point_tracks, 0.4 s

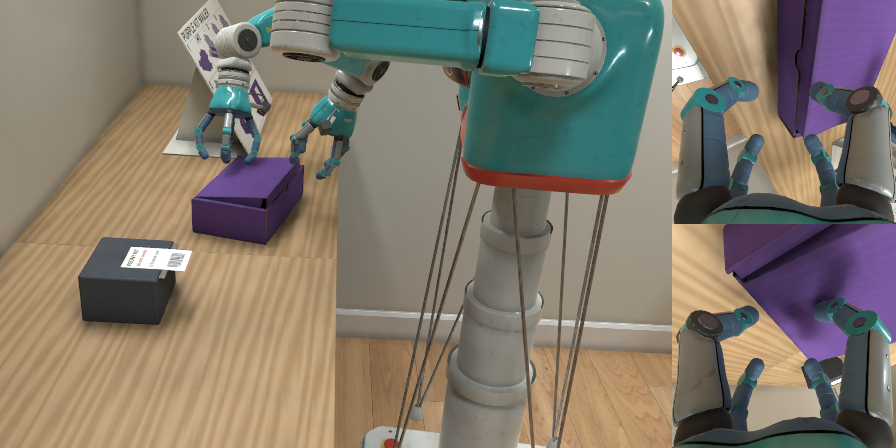R -207 -128 1447, -11 99 -1, 10 0 -99, 62, tips 0 -37 123, 42 0 124, 0 38 123, -37 0 123. L -44 -116 1401, -43 76 49, -78 -4 -62, 62, tips 0 38 123, 38 0 123, 0 -38 123, -38 0 123. Base. Camera 1433, 6 -89 -45
0: (231.8, 91.1, 1.448)
1: (225.5, 156.5, 1.488)
2: (223.9, 152.6, 1.406)
3: (0.000, -0.037, 0.123)
4: (0.042, 0.000, 0.124)
5: (0.000, 0.038, 0.123)
6: (-0.037, 0.000, 0.123)
10: (339.7, 104.2, 1.342)
11: (292.5, 157.1, 1.375)
12: (328.8, 161.4, 1.426)
13: (0.000, 0.038, 0.123)
14: (0.038, 0.000, 0.123)
15: (0.000, -0.038, 0.123)
16: (-0.038, 0.000, 0.123)
base: (0.000, 0.000, 0.000)

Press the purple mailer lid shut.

0: (232.0, 92.1, 1.450)
1: (225.4, 157.3, 1.489)
2: (223.9, 153.7, 1.408)
4: (0.042, 0.000, 0.125)
6: (-0.038, 0.000, 0.123)
10: (328.2, 106.1, 1.339)
11: (282.7, 160.3, 1.373)
12: (320.4, 164.1, 1.423)
